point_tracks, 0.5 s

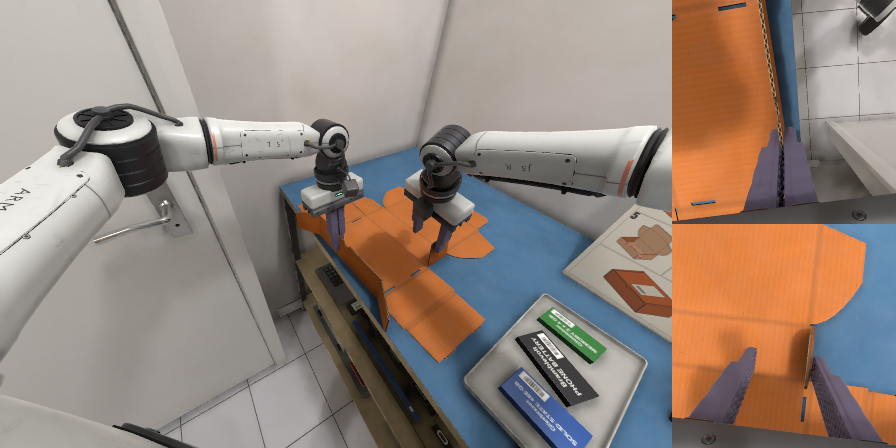R 224 31 589, 20 56 80, 54 62 -57, 60. L 4 48 606, 7 79 60, -83 38 -40, 3. Base. Camera 1333, 0 -75 -67
0: (433.9, 205.0, 0.492)
1: (415.6, 225.4, 0.611)
2: (440.7, 247.2, 0.566)
10: (333.0, 201.3, 0.534)
11: (332.8, 244.1, 0.602)
12: (340.4, 240.4, 0.611)
base: (0.000, 0.000, 0.000)

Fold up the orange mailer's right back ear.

0: (412.8, 207.0, 0.545)
1: (402.2, 228.3, 0.661)
2: (425.0, 246.7, 0.610)
10: (333.0, 201.3, 0.535)
11: (333.3, 244.1, 0.602)
12: (340.2, 240.7, 0.611)
